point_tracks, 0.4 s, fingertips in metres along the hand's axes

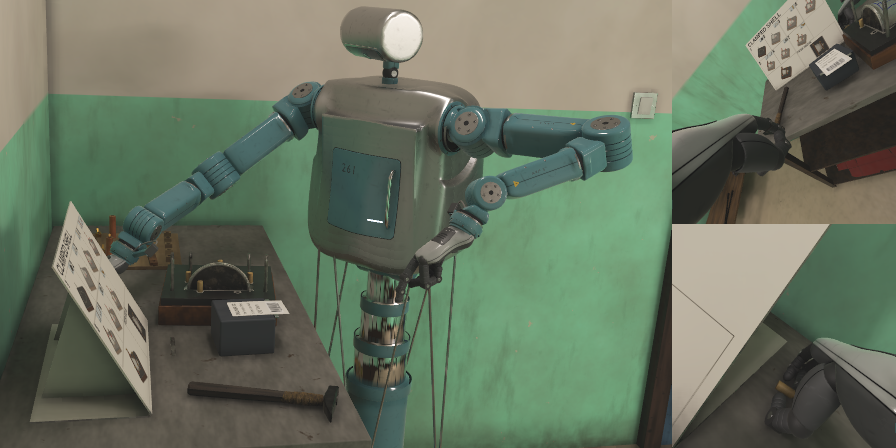R -506 202 1837, 3 100 3, -92 4 -38, 12, tips 17 28 107, 18 66 108, 7 44 74. L 179 137 1647, -6 96 26, 83 -9 55, 0, tips 33 -78 95, 29 -110 121, 5 -40 64. Base. Camera 1535, 6 -96 -26
0: (95.7, 261.6, 1.833)
1: (105.7, 317.0, 1.843)
2: (90.4, 318.3, 1.831)
3 thumb: (0.017, 0.028, 0.107)
4 index: (0.018, 0.066, 0.108)
5 middle: (0.007, 0.044, 0.074)
10: (434.1, 234.6, 1.616)
11: (432.4, 294.0, 1.653)
12: (424.4, 295.5, 1.642)
13 thumb: (0.033, -0.078, 0.095)
14 index: (0.029, -0.110, 0.121)
15 middle: (0.005, -0.040, 0.064)
base: (0.000, 0.000, 0.000)

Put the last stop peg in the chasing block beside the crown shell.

0: (95.7, 262.1, 1.833)
1: (103.6, 317.7, 1.842)
2: (92.3, 318.6, 1.833)
3 thumb: (0.017, 0.033, 0.107)
4 index: (0.018, 0.059, 0.108)
5 middle: (0.007, 0.044, 0.075)
10: (434.0, 234.6, 1.616)
11: (432.4, 294.0, 1.652)
12: (424.3, 295.5, 1.641)
